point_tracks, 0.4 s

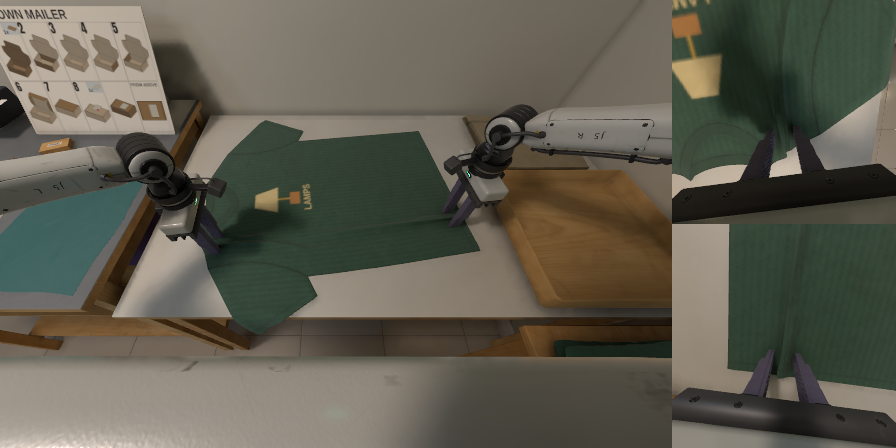R 299 -21 634, 0 55 83, -13 -83 55, 35. L -290 43 591, 0 56 83, 13 82 -55, 34. Base. Head 0 56. Camera 1309, 0 -56 -83
0: (472.2, 182.8, 0.534)
1: (454.7, 223.7, 0.619)
2: (446.5, 206.5, 0.649)
10: (190.0, 211.3, 0.491)
11: (212.9, 251.0, 0.576)
12: (216.1, 231.5, 0.606)
base: (0.000, 0.000, 0.000)
head: (0.002, 0.979)

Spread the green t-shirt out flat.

0: (471.5, 183.8, 0.537)
1: (453.8, 223.5, 0.623)
2: (446.6, 208.6, 0.650)
10: (190.4, 212.7, 0.493)
11: (213.4, 250.8, 0.579)
12: (216.2, 233.6, 0.606)
head: (0.003, 0.977)
